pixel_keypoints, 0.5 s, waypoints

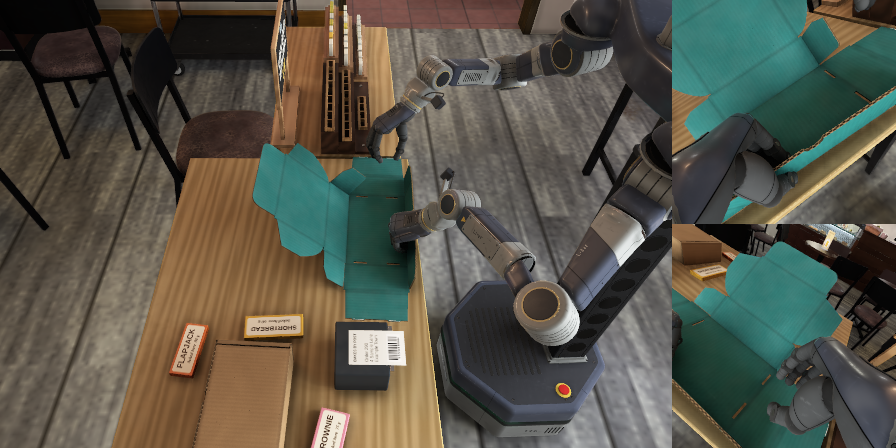R 136 -176 1363, 0 84 54, -97 13 -20, 30, tips 15 24 124, 21 69 125, 4 69 126, -13 70 121, -28 72 109. L 175 33 1311, 11 47 88, 98 10 -17, 0, tips 15 -33 123, 21 -45 124, 3 -45 124, -11 -44 120, -27 -49 109. Base. Camera 1843, 0 -65 -76

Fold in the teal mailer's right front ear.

R583331536582398521566394526t500499500i500500500m500500499r500501500l500501500 L568488507573523506565522507t505462480i497520490m503510495r500500500l500499500 B500500500
